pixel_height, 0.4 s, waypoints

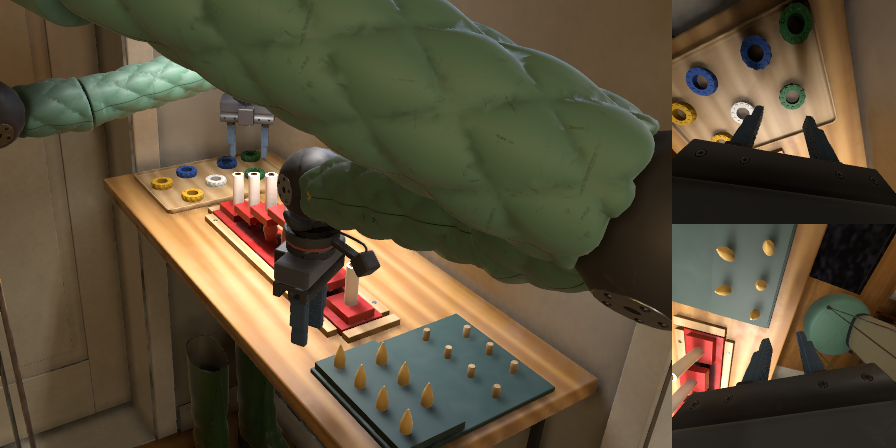R -8 579 803, -1 100 0, -43 -1 -90, 35. L -156 610 1478, 0 100 6, 100 0 -2, 56. Base. Camera 684, 2 47 88, 100 -5 0

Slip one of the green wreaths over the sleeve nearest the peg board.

R307326105 L253161039493490500500 B500500500
